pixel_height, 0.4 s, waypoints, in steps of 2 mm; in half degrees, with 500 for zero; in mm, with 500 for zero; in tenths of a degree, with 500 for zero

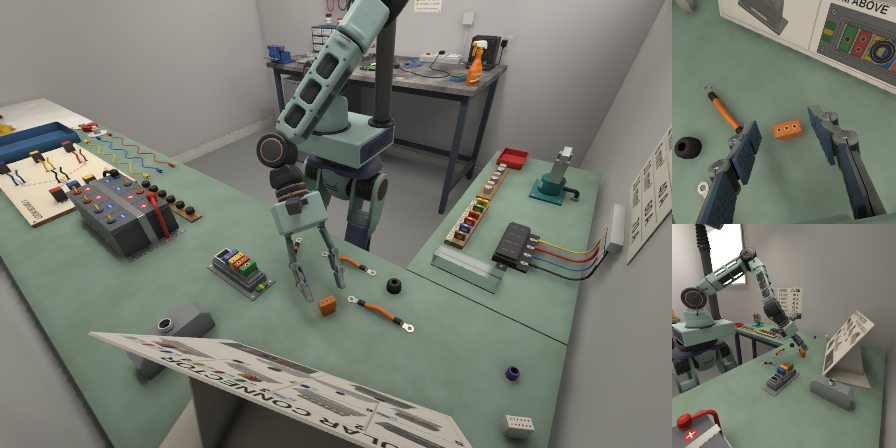R -47 479 403, 28 78 -55, -89 1 -45, 59. Base. Camera 1406, -3 62 78, 100 4 0

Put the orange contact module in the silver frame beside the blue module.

R323294447499500500500 B500500500
